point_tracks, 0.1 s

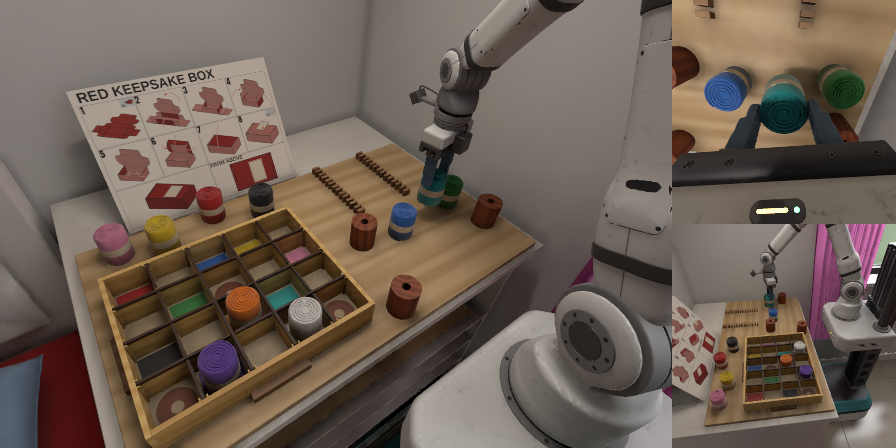R 213 -104 794, -5 73 68, 70 -46 54, 52. Base. Camera 593, 5 -73 -68
0: (448.8, 123.1, 0.712)
1: (424.8, 181.1, 0.774)
2: (443.5, 168.0, 0.814)
base: (0.000, 0.000, 0.000)

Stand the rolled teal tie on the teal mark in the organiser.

0: (441.6, 113.2, 0.675)
1: (419.4, 174.5, 0.739)
2: (434.8, 162.0, 0.775)
